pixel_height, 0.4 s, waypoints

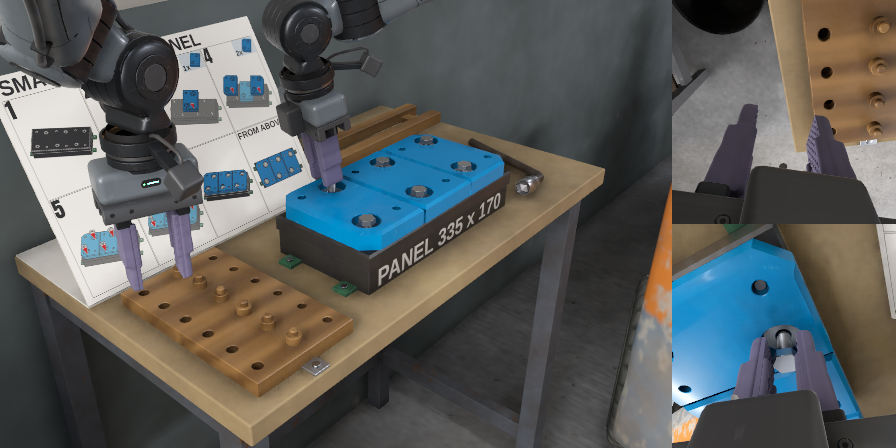R -20 421 912, 15 98 11, -54 -1 84, 20. L -188 399 633, 0 100 0, 89 0 46, 40. Base. Camera 511, -1 48 88, 100 1 0

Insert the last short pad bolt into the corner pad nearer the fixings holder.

R326174085500500500480 L158267112500500500500 B500500500
